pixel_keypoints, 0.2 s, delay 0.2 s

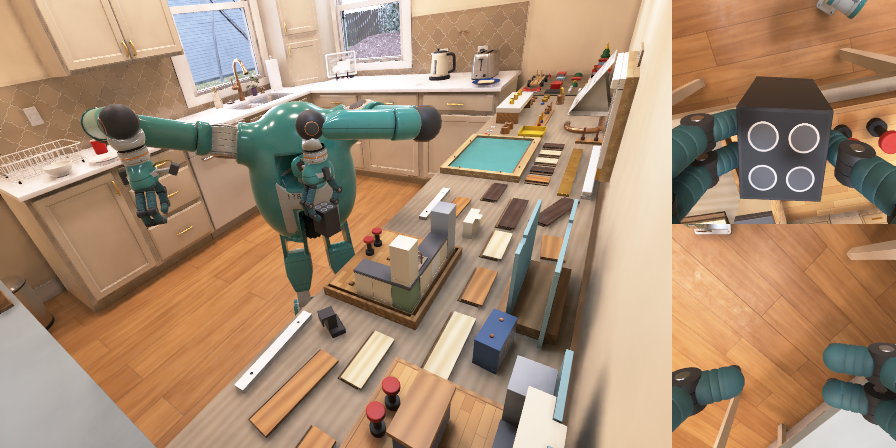R -420 -13 843, 14 85 50, 19 48 -86, 43, tips 0 -31 130, 12 29 131, -12 29 131. L -31 -37 951, 13 85 51, 76 -41 50, 43, tips 0 30 145, 12 -31 146, -12 -30 147. Base. Camera 639, -13 -85 -51

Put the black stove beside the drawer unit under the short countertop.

R307423499329484495324500503t500500500i500500500m500500500 L481419499494474495481484503t500488497i500510498m500510498 B557467560
